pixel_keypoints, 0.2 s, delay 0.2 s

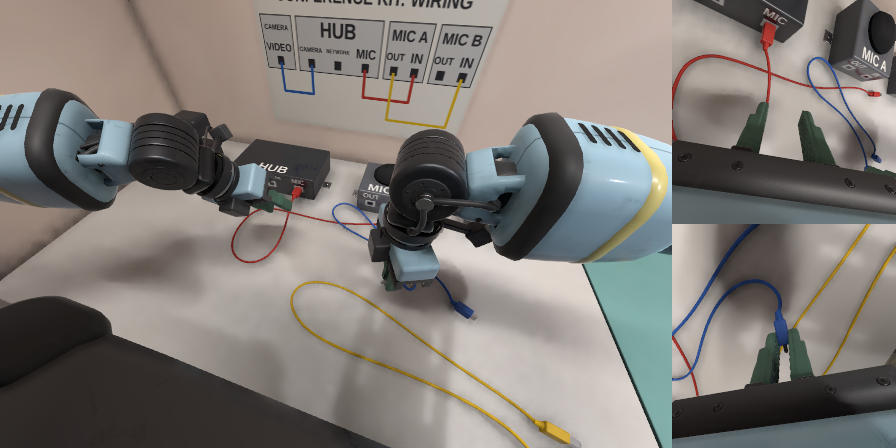R 90 90 404, -1 67 74, 10 74 -66, 12. L -116 -36 485, 46 25 86, 89 -4 -46, 36. Base. Camera 439, 0 -66 -75

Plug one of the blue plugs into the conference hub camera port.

R570511499557574486550586514 L380444468449477460427482468 B500500500
